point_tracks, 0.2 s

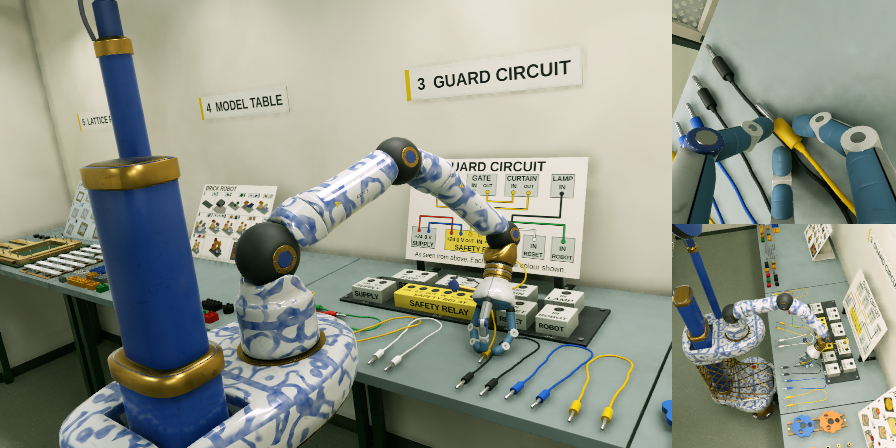R 319 260 1172, -23 92 -31, 49 38 79, 22, tips 0 -19 147, 18 7 147, -17 8 146. Base. Camera 1322, -12 -96 -24
0: (494.0, 291.3, 1.209)
1: (483.3, 344.0, 1.156)
2: (488.7, 348.1, 1.189)
3: (0.000, -0.019, 0.147)
4: (0.018, 0.007, 0.147)
5: (-0.017, 0.008, 0.146)
base: (0.000, 0.000, 0.000)

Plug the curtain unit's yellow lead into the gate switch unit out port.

0: (493.7, 291.8, 1.211)
1: (483.5, 344.8, 1.161)
2: (487.8, 348.1, 1.187)
3: (0.000, -0.013, 0.147)
4: (0.012, 0.007, 0.147)
5: (-0.013, 0.008, 0.147)
